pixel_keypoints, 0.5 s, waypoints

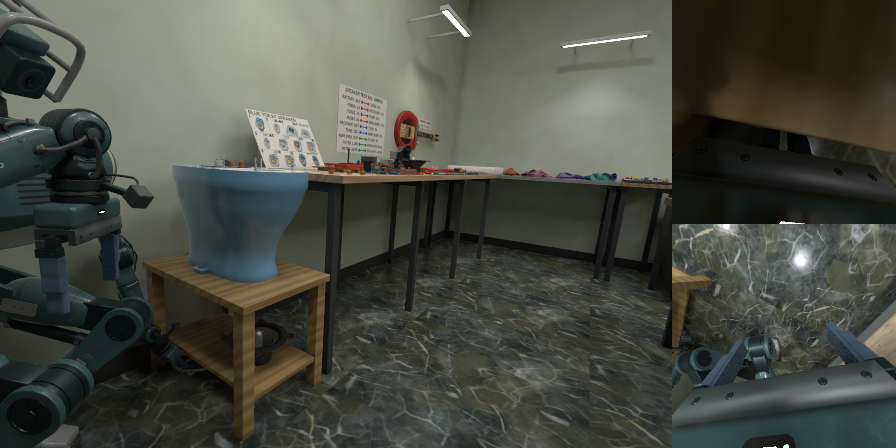R -349 88 475, -6 98 18, 12 19 -98, 110. L -592 544 1306, 32 76 56, 81 8 -58, 10. Base. Camera 846, 5 -98 -18

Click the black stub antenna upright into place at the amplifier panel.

R246465501277569501222620501 L328682500348709503346707497 B504497500
